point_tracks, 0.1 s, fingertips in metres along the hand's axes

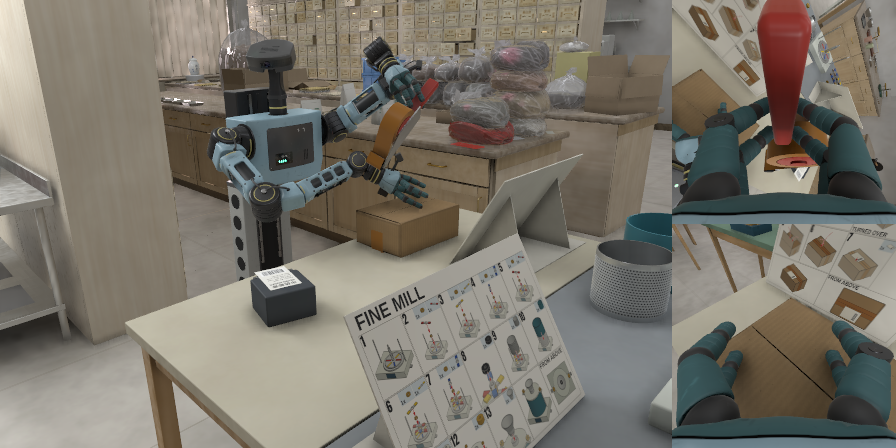R 262 -90 1659, 90 42 5, -9 32 -94, 100, tips 19 -58 131, 19 58 131, -19 58 131, -19 -58 131. L 226 -342 1519, 45 80 -39, -12 -38 -92, 15, tips 18 14 130, 19 -17 131, -19 -17 131, -19 15 130. Base. Camera 1396, -3 -95 -33
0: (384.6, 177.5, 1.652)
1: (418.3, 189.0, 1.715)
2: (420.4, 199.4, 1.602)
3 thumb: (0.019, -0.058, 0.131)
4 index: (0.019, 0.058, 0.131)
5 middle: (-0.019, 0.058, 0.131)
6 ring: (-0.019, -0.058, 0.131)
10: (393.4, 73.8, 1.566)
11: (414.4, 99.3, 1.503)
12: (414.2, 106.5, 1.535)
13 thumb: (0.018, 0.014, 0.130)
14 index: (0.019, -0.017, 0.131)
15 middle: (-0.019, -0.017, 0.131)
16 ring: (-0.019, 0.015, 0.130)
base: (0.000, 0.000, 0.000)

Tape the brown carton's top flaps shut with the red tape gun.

0: (384.9, 179.4, 1.652)
1: (418.2, 191.0, 1.717)
2: (420.6, 201.6, 1.603)
4 index: (0.019, 0.059, 0.131)
5 middle: (-0.019, 0.057, 0.131)
6 ring: (-0.019, -0.060, 0.131)
10: (377.5, 76.5, 1.518)
11: (399.7, 101.2, 1.453)
12: (402.3, 104.4, 1.470)
13 thumb: (0.019, -0.014, 0.114)
14 index: (0.019, 0.024, 0.102)
15 middle: (-0.019, 0.024, 0.102)
16 ring: (-0.019, -0.024, 0.102)
